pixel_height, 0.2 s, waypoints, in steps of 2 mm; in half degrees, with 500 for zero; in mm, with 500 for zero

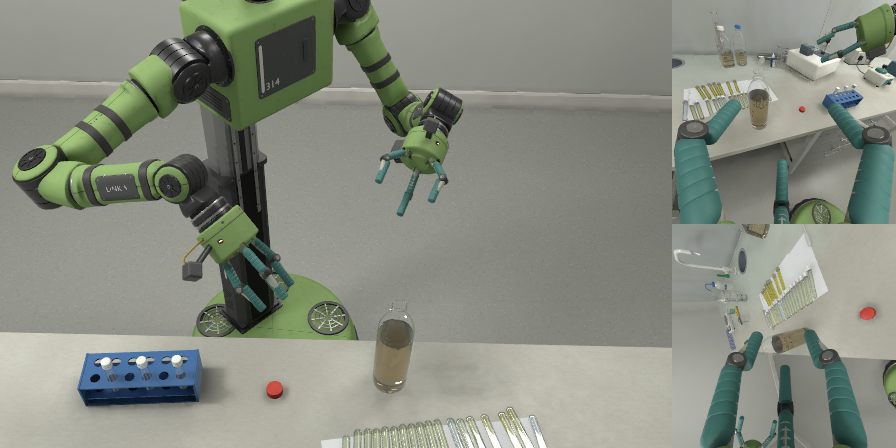R -81 793 645, 63 63 -45, -77 59 -25, 56. L 136 794 866, -39 28 -88, -80 -57 17, 102. Camera 1962, 1 70 71, 100 -2 0

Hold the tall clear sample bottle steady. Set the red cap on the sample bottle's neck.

R283316561514509505500 L399218572501493506500
